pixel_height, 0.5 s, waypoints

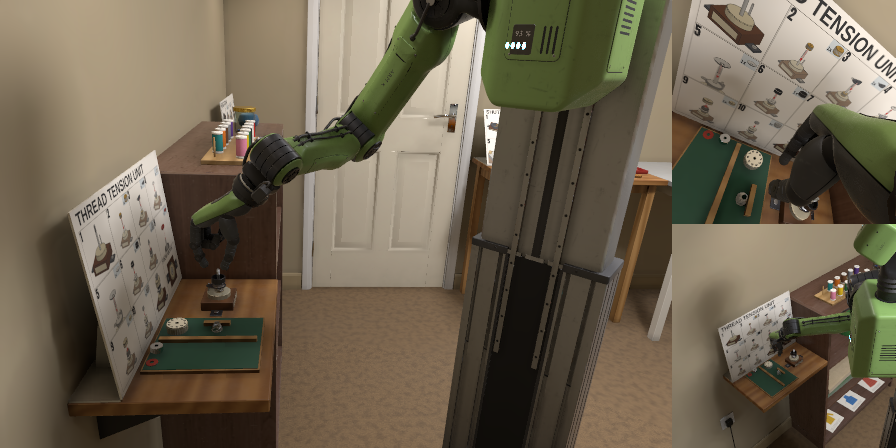R -204 367 802, -3 100 1, -99 -3 13, 11, tips 15 28 124, 15 65 126, 6 44 74, -10 40 66. Base. Camera 516, 1 34 94, 100 -4 0

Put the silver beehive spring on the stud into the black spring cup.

R215307054499500499501t500500500i500500500m500500500r500500500
